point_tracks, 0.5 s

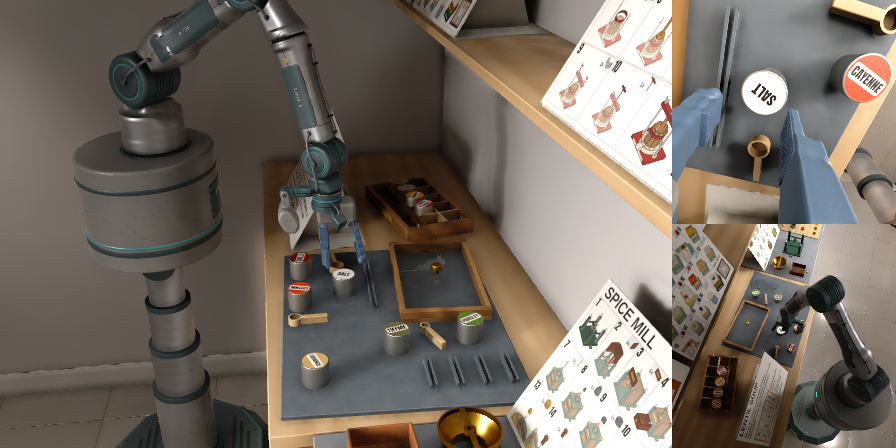R -13 82 1586, 4 90 44, -100 7 -4, 62. Base. Camera 847, -4 -90 -43
0: (326.8, 211.5, 1.532)
1: (347.2, 258.4, 1.587)
2: (311.0, 260.9, 1.584)
base: (0.000, 0.000, 0.000)

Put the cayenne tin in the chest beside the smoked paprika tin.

0: (281.8, 226.3, 1.479)
1: (303.5, 277.3, 1.523)
2: (267.3, 274.1, 1.540)
